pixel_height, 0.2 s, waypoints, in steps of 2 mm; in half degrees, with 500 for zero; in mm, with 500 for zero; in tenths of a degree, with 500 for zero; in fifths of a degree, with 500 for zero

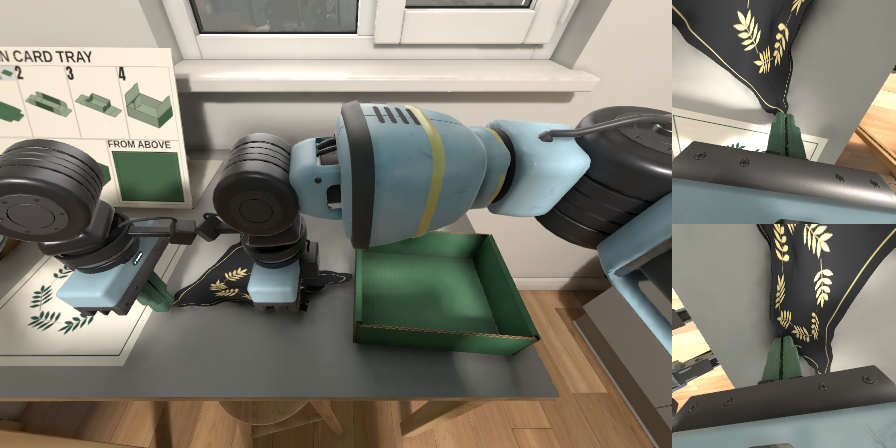R -65 349 184, 1 100 -1, 0 1 100, 2. L -259 351 181, 0 100 0, 1 0 -100, 1. Base. Head 0 46. Camera 1155, 0 72 70, 100 0 0

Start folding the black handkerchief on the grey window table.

R291306400500499501498 L160309398500500500501 B500500500
